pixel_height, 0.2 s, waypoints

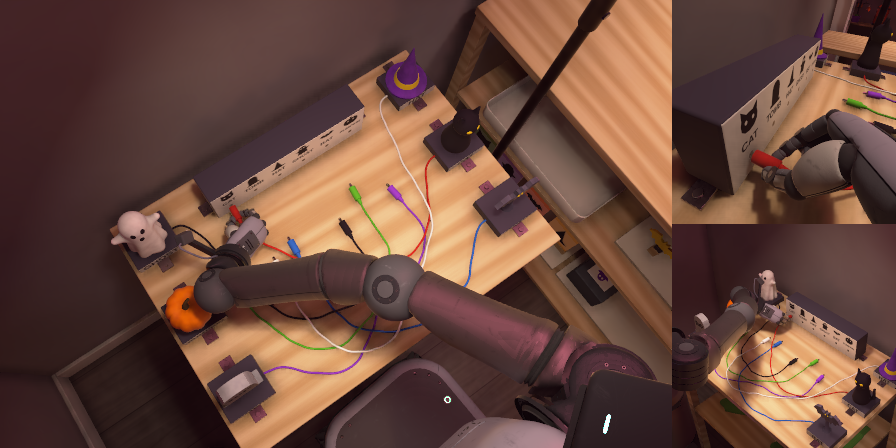R -167 1030 320, -38 75 54, 82 0 57, 2, tips 13 30 104, 13 50 105, 6 38 53, -9 36 47. Base. Camera 1064, 1 96 29, 100 -1 0

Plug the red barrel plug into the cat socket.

R235213034501491500498t505524489i505475488m500500500r500500500 B500500500
